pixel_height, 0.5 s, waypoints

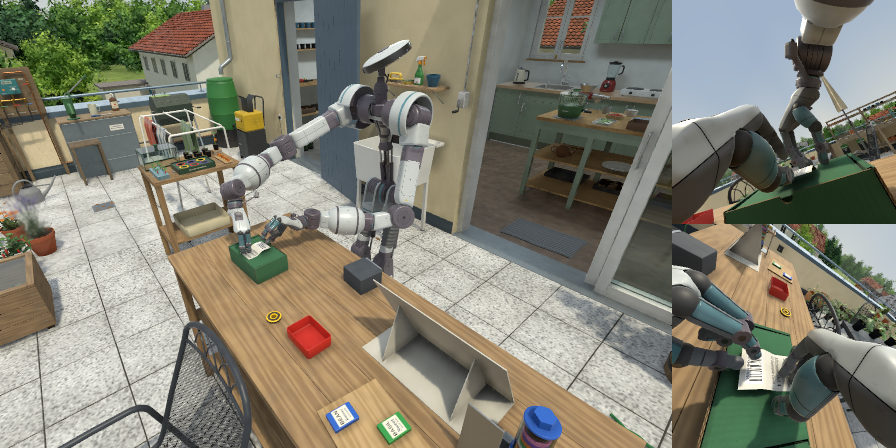R -412 832 1302, -2 100 3, 27 4 -96, 33, tips 22 32 153, 30 87 155, 6 84 155. L -327 814 1330, -66 49 -56, 26 86 45, 5, tips 21 -40 154, 24 -76 154, 9 -54 93. Base. Camera 934, -1 49 87, 100 2 0

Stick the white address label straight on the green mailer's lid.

R246247089502500500505t500500500i501506502m500503502 L273238128501503497499t500500500m499499500 B500500500
